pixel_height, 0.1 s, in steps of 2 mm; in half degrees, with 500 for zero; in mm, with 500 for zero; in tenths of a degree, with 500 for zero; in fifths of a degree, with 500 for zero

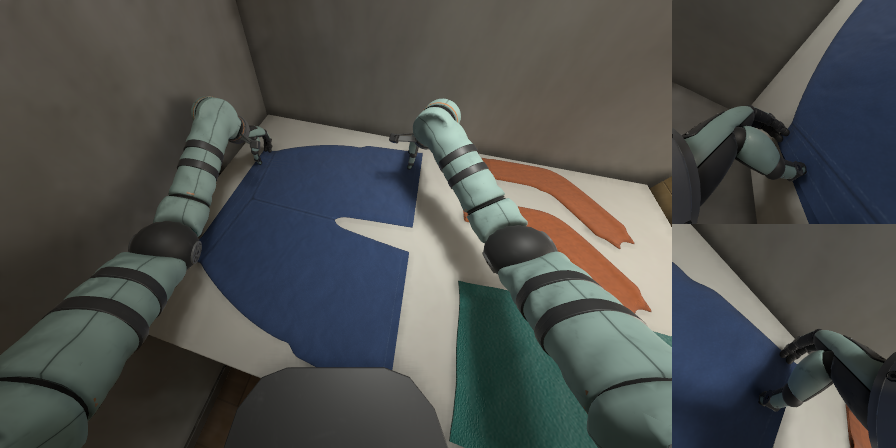R 223 456 522, 0 100 1, 28 -1 96, 55, tips 12 6 104, 18 73 106, 3 73 105. L -217 457 534, 0 100 0, -28 0 -96, 43, tips 13 -12 105, 18 -68 106, 4 -69 105. Base. Head 0 42. Camera 1231, 0 84 54, 100 0 0

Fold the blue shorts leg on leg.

R410157387500500500499t500500500i500500500m500500500 L263155386500500500495t500499500i500502500m500503500 B500500500
